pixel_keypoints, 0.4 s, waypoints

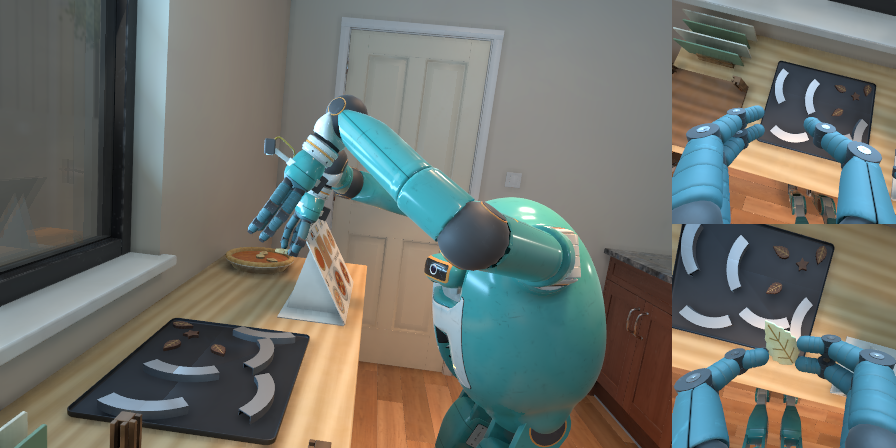R -109 67 1078, -42 90 11, -21 -22 95, 26, tips 0 -24 129, 12 21 131, -12 19 130. L -127 3 801, -62 78 6, -13 -17 98, 44, tips 0 31 146, 12 -30 146, -12 -30 146. Base. Camera 496, 10 -98 -17

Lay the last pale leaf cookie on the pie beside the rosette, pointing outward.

R469415587443477592443474577t500503499i500496499m500499500 L468419500426497503425507497t500500500i500500500m500500500 B500500500
